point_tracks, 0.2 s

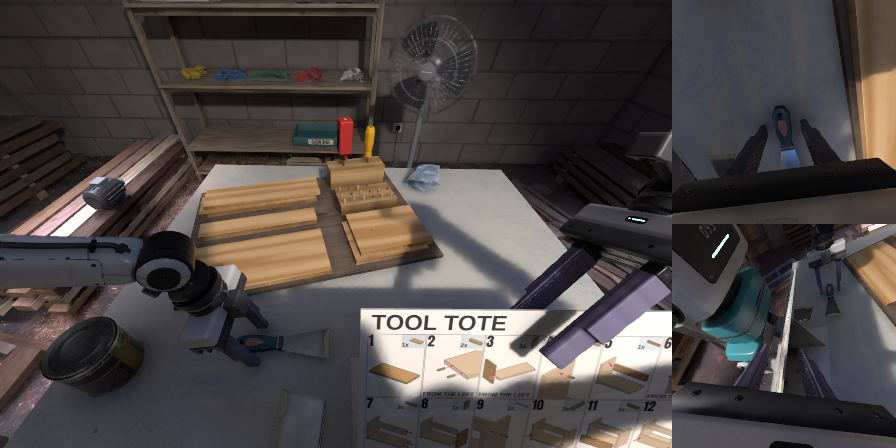R 226 124 289, -65 74 17, 1 -22 98, 50. L -156 231 502, 24 71 66, 1 -68 73, 62. Base. Head 0 43. Camera 528, 0 -73 -68
0: (623.9, 255.9, 0.268)
1: (561.3, 354.8, 0.254)
2: (513.5, 314.5, 0.323)
10: (223.4, 311.0, 0.423)
11: (260.5, 320.5, 0.532)
12: (250.6, 362.9, 0.472)
base: (0.000, 0.000, 0.000)
head: (-0.001, 0.749)

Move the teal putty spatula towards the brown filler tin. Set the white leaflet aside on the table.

0: (623.3, 255.2, 0.269)
1: (544.7, 340.3, 0.275)
2: (524.4, 323.3, 0.304)
10: (223.3, 310.9, 0.423)
11: (258.2, 329.9, 0.517)
12: (253.2, 351.4, 0.487)
head: (0.002, 0.749)
